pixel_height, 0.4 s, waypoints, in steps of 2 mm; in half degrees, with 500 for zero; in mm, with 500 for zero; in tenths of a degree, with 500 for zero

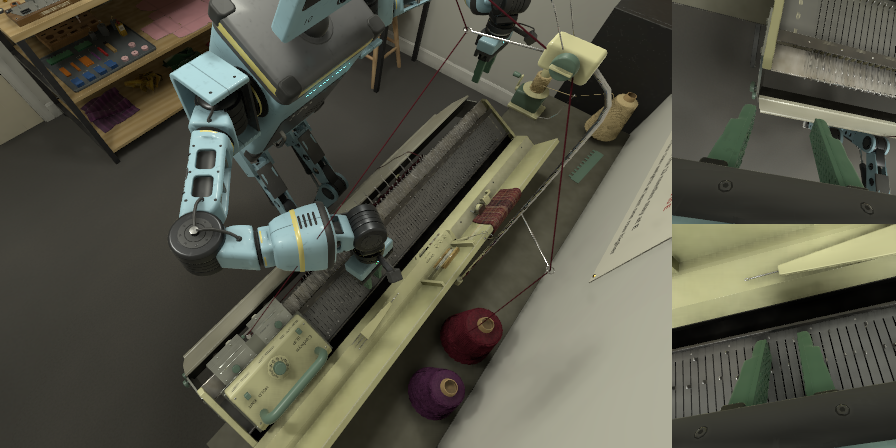R 99 811 310, 15 98 -13, -66 0 -75, 26. L 441 690 909, 1 100 -3, -67 -1 -75, 52. Base. Camera 1673, 1 87 49, 100 -1 0

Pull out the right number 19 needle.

R367280427499500498500 L481072492 B499500500
